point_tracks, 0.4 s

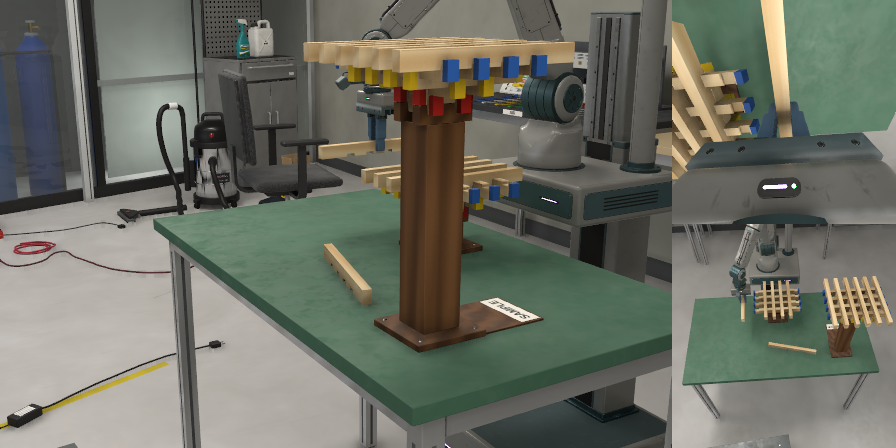R 94 -181 1886, 1 97 25, -49 -22 85, 17. Base. Camera 1293, -1 -97 -26
0: (376.3, 91.0, 1.856)
1: (380.3, 144.9, 1.871)
2: (371.7, 142.7, 1.902)
base: (0.000, 0.000, 0.000)

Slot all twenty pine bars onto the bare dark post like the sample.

0: (405.6, 94.1, 1.805)
1: (407.5, 148.9, 1.826)
2: (402.4, 147.6, 1.844)
